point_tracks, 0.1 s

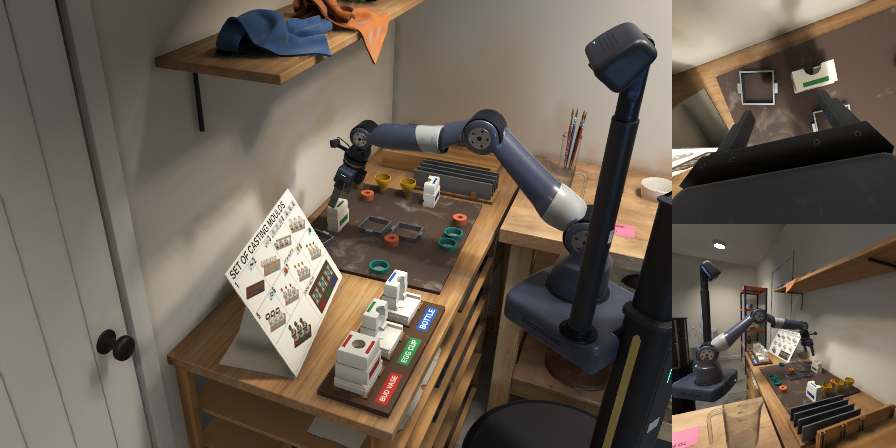R 12 -84 1941, -31 74 60, 43 -45 78, 92. Base. Camera 1050, -1 -87 -50
0: (352.1, 163.2, 1.869)
1: (330.8, 203.0, 1.898)
2: (346.7, 187.3, 1.985)
base: (0.000, 0.000, 0.000)

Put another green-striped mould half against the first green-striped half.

0: (350.6, 160.4, 1.915)
1: (329.9, 199.3, 1.944)
2: (345.6, 184.1, 2.031)
